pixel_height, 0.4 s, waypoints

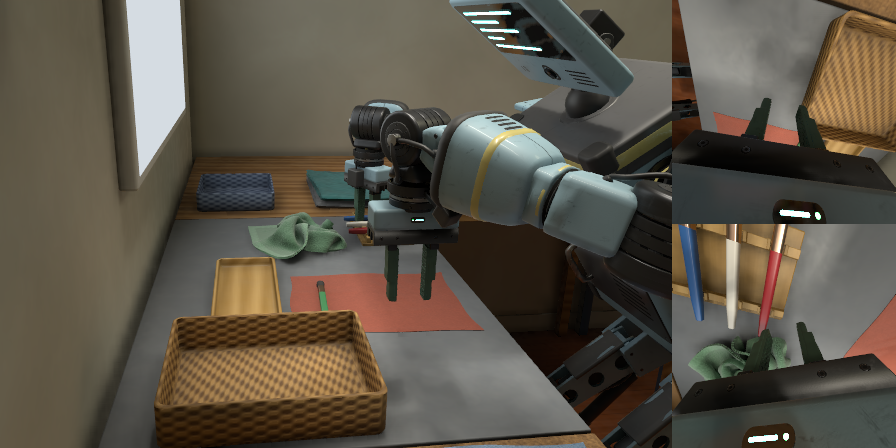R 76 404 1286, -1 100 0, 59 0 -81, 35. L 106 340 764, 1 100 -1, -99 1 -14, 36. Base. Camera 472, 1 31 95, 100 -2 0

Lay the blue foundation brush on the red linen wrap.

R379203061500555499500 L408289131
